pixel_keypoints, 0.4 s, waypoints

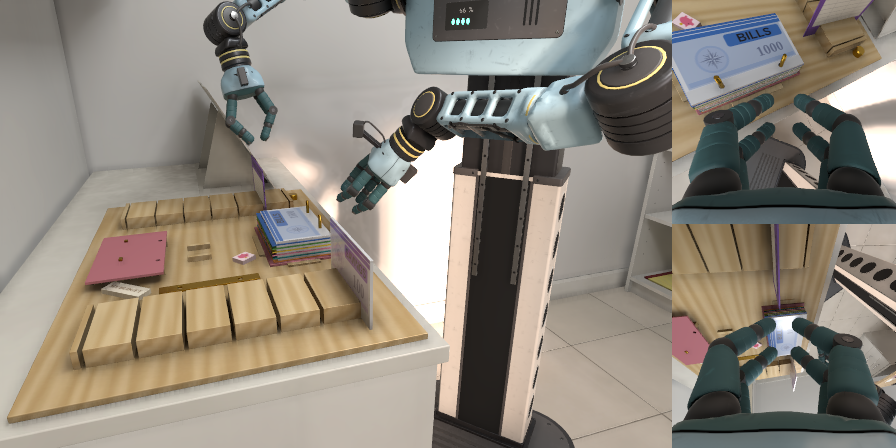R -160 -178 943, 26 96 12, 93 -28 22, 16, tips 19 -16 131, 19 16 131, -19 15 131, -19 -15 131. L 30 -51 875, -61 57 56, 20 -57 80, 19, tips 19 18 131, 19 -18 131, -19 -18 131, -19 18 131. Base. Camera 1140, -2 -94 -34

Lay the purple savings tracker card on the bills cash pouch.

R415309566413395556432392559t500500500i500501500m500500500r500500500 L558396500517449503513467498t500500500i500500500m500500500r500500499 B500500500
